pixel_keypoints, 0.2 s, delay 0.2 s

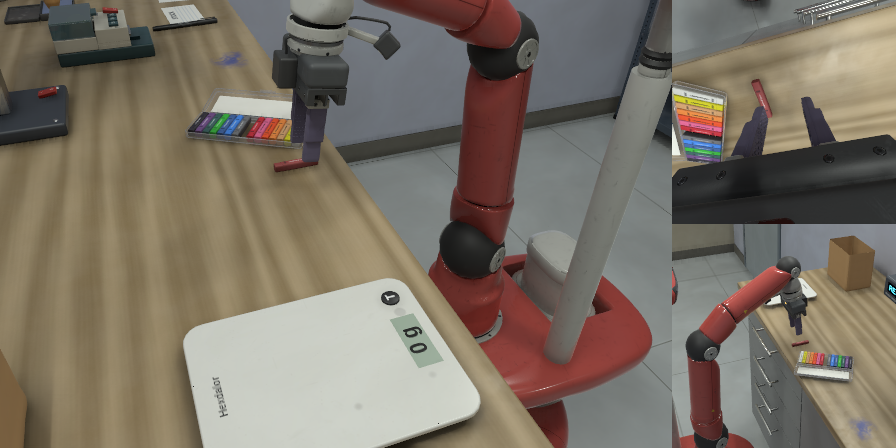R -39 -103 734, -13 82 56, 34 56 -76, 42. Camera 1312, 0 -80 -60

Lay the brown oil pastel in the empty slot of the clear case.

R463230522448352520462384521
